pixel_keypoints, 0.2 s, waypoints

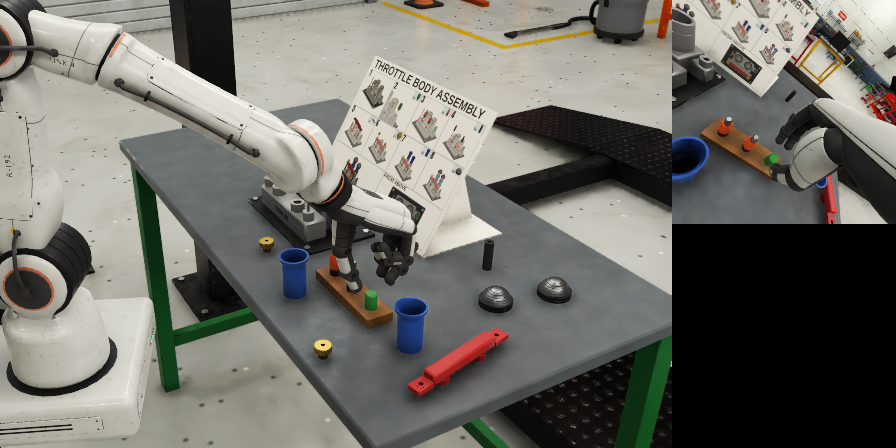R 58 85 1279, 3 87 49, 86 -28 43, 38, tips 21 37 177, 34 96 178, 9 96 178, -14 57 94, -31 55 85. Base. Camera 764, 0 -88 -48

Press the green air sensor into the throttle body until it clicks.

R533481501518585500550568502t500500500i500500500m500500500l500500500 B500500500
